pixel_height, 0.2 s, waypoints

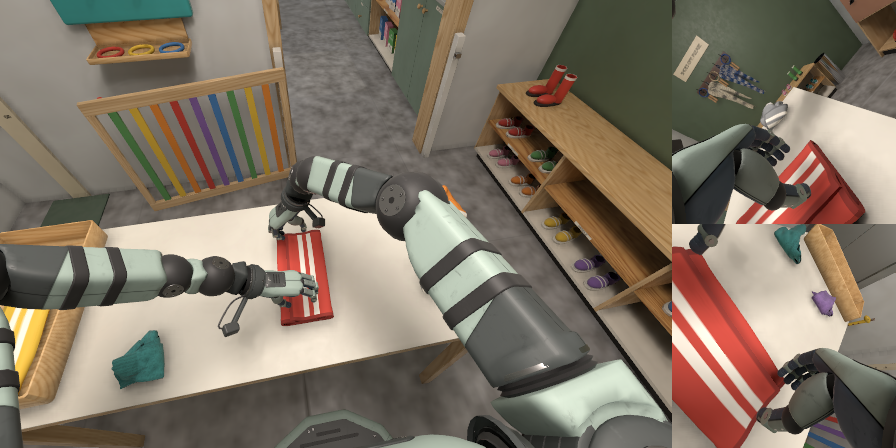R -112 628 459, 22 96 17, -95 25 -17, 45, tips 13 10 104, 18 68 105, 3 68 105, -10 68 102. L -78 626 272, 26 96 6, -95 26 -19, 44, tips 12 -11 104, 18 -68 105, 3 -67 105, -11 -68 102. Base. Head -10 52. Camera 693, 0 79 61, 100 0 0

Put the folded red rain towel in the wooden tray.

R290228080492498511501t500500500i500500500m500500500r500500500 L297298081498500511499t500500500i500500500m500500500r500500500 E500500
